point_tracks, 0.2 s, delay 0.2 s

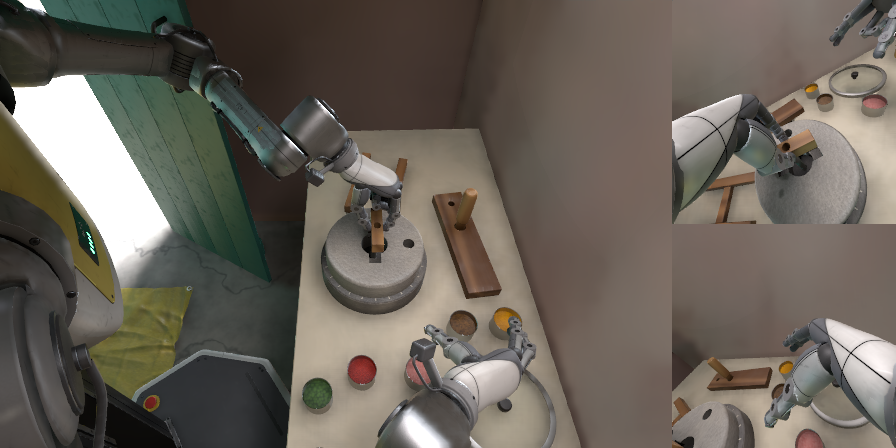R 206 157 608, 5 -29 96, 100 1 -5, 104, tips 9 -10 133, 26 112 135, 7 113 135, -11 44 71. L 79 2 774, 5 75 66, -100 2 5, 8, tips 16 -34 134, 17 -66 136, 7 -49 68, -11 -46 60. Base. Camera 1504, -4 -62 -78
0: (498.5, 379.9, 0.494)
1: (430.1, 326.4, 0.611)
2: (513.5, 328.1, 0.605)
3: (0.009, -0.010, 0.133)
4: (0.026, 0.112, 0.135)
5: (0.007, 0.113, 0.135)
6: (-0.011, 0.044, 0.071)
10: (377.8, 171.7, 0.695)
11: (369.1, 224.0, 0.775)
12: (383.7, 223.7, 0.774)
13: (0.016, -0.034, 0.134)
14: (0.017, -0.066, 0.136)
15: (0.007, -0.049, 0.068)
16: (-0.011, -0.046, 0.060)
base: (0.000, 0.000, 0.000)

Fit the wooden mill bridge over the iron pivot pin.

0: (498.7, 380.0, 0.494)
1: (430.4, 326.5, 0.611)
2: (513.7, 328.3, 0.605)
3: (0.008, -0.010, 0.133)
10: (375.4, 175.5, 0.702)
11: (369.0, 227.0, 0.782)
12: (379.3, 226.8, 0.781)
13: (0.016, -0.048, 0.130)
14: (0.019, -0.052, 0.131)
16: (-0.011, -0.045, 0.061)
